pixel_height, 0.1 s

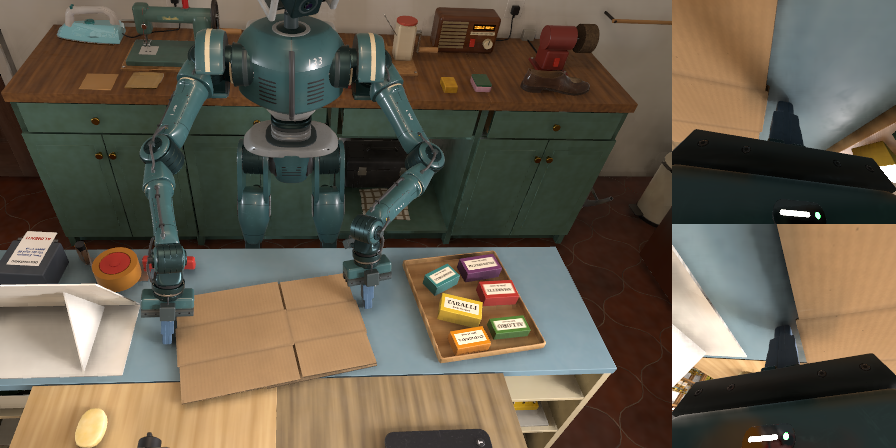R -329 1041 677, -10 94 -34, 97 17 20, 0. L 141 1042 799, 9 95 -30, 96 -1 27, 0. Base. Camera 1056, 4 69 72, 100 -6 0

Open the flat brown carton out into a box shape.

R167337016 L366302015500500500501 B500500500
